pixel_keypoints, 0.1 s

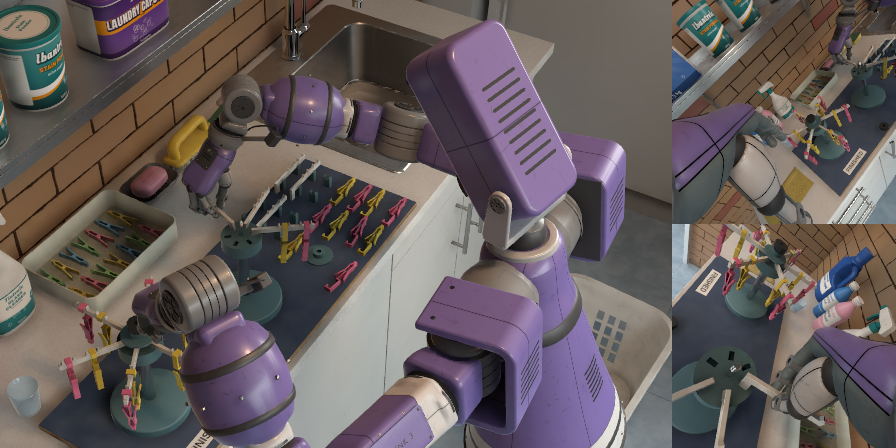R -220 -30 1880, 4 59 80, -73 57 -39, 1, tips 15 37 125, 23 53 126, 7 53 125, -10 44 56. L -205 156 1340, -1 73 68, 62 54 -57, 90, tips 15 6 124, 23 -99 125, 6 -99 125, -10 -40 66. Base. Camera 1477, 1 -73 -68

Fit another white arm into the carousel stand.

R375401509383470503377476503t502513496i499493497m499495498r500500500 L333582500366719499319640501t500500500i500500500m500500501r500500500 B500500500
